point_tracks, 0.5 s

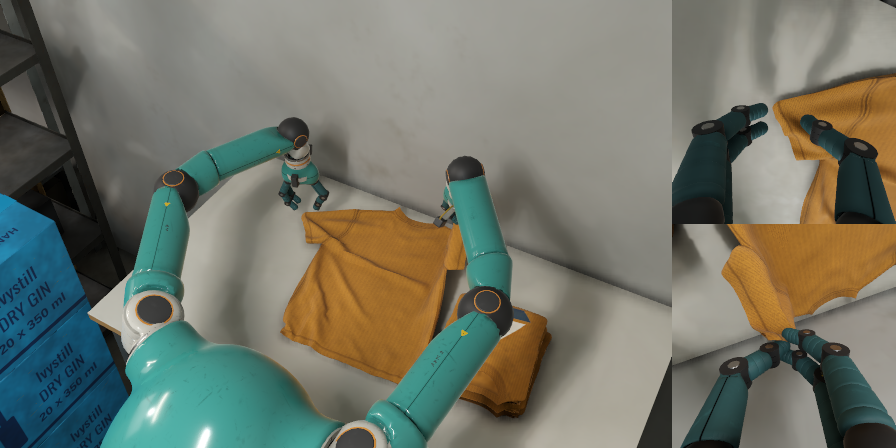R 277 -14 1678, 13 34 93, -73 -60 32, 0, tips 0 -2 144, 12 6 147, -12 -2 145. L -74 -51 1888, 9 64 76, 95 17 -26, 36, tips 0 27 145, 12 -26 147, -12 -26 146. Camera 1327, -5 -72 -70
0: (462.8, 196.2, 1.566)
1: (465.1, 219.5, 1.675)
2: (457.9, 214.0, 1.681)
3: (0.000, -0.002, 0.144)
4: (0.012, 0.006, 0.147)
5: (-0.012, -0.002, 0.145)
10: (298.7, 168.3, 1.797)
11: (315.6, 204.1, 1.881)
12: (294.3, 200.5, 1.895)
13: (0.000, 0.027, 0.145)
14: (0.012, -0.026, 0.147)
15: (-0.012, -0.026, 0.146)

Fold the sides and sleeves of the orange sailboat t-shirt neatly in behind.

0: (435.1, 187.5, 1.589)
1: (438.9, 209.3, 1.699)
2: (431.5, 204.4, 1.704)
3: (0.000, 0.025, 0.126)
4: (0.012, -0.020, 0.133)
5: (-0.012, -0.022, 0.133)
10: (298.1, 171.2, 1.807)
11: (315.4, 207.4, 1.889)
12: (294.0, 204.3, 1.904)
